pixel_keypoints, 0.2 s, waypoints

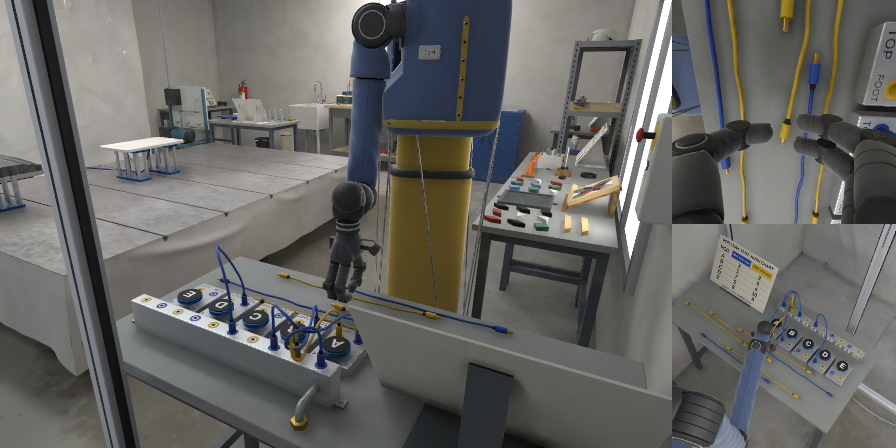R 30 183 1129, 0 94 34, -50 30 -81, 24, tips 0 -24 158, 15 23 160, -15 22 160. Base. Camera 605, 0 -94 -34

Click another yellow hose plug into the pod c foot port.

R510547502515604504504617500t500500501i500500500m500500500 B500500500
